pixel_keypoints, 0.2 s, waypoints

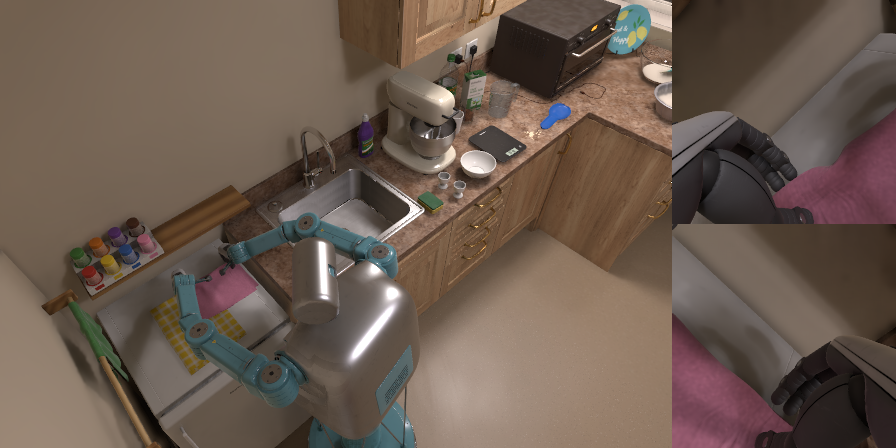R -428 155 1928, -3 57 82, -63 -65 43, 28, tips 15 26 124, 21 69 125, 4 69 125. L -577 243 1847, -3 58 82, 63 64 -43, 28, tips 15 -25 124, 21 -69 125, 4 -69 125. Base. Camera 2399, -6 -66 -75

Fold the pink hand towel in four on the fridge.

R388531501396562499389547502t500495500i500503500m500504500 L342569501353599500346583502t500504500i500496500m500496500
